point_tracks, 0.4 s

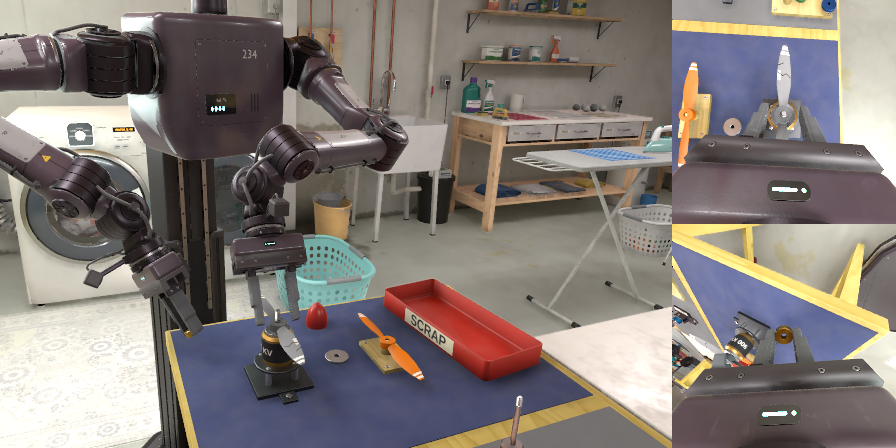R -237 167 877, 49 86 11, -56 22 80, 25. L -90 139 821, 18 95 -26, -94 9 -34, 44. Camera 1366, 3 -95 -31
0: (150.8, 262.5, 0.864)
1: (194.6, 324.4, 0.860)
2: (185.1, 326.3, 0.895)
10: (264.9, 238.7, 0.852)
11: (255.8, 316.9, 0.810)
12: (296.5, 310.9, 0.832)

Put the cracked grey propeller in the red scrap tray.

0: (150.9, 262.4, 0.865)
1: (191.9, 324.9, 0.870)
2: (187.7, 325.7, 0.886)
10: (264.4, 241.5, 0.853)
11: (255.6, 319.7, 0.812)
12: (296.1, 313.6, 0.834)
